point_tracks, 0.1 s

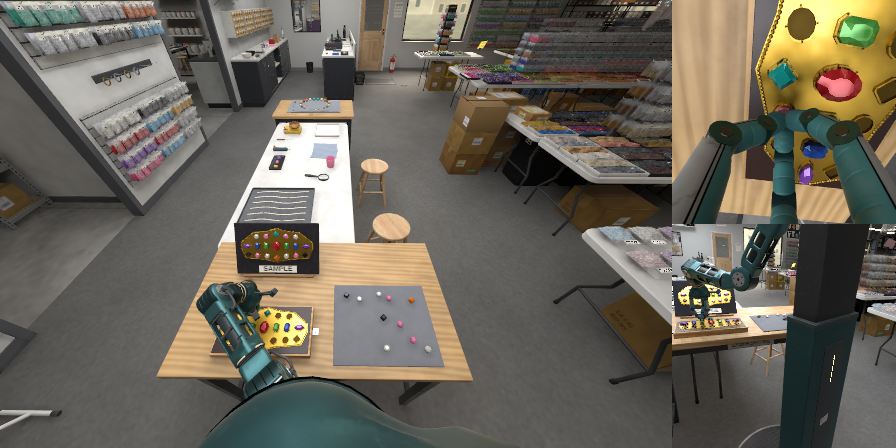R -289 312 790, 0 70 71, -36 66 -66, 0, tips 0 -7 153, 8 5 153, -8 4 153. Base. Head -19 45. Camera 834, 0 -71 -71
0: (243.4, 295.2, 0.705)
1: (254.9, 308.9, 0.797)
2: (251.5, 314.1, 0.784)
3: (0.000, -0.007, 0.153)
4: (0.008, 0.005, 0.153)
5: (-0.008, 0.004, 0.153)
base: (0.000, 0.000, 0.000)
head: (-0.339, 0.786)

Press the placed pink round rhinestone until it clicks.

0: (244.6, 296.7, 0.715)
1: (255.9, 310.2, 0.806)
2: (252.5, 315.4, 0.793)
3: (0.000, -0.001, 0.150)
4: (-0.002, -0.001, 0.148)
5: (0.002, -0.002, 0.148)
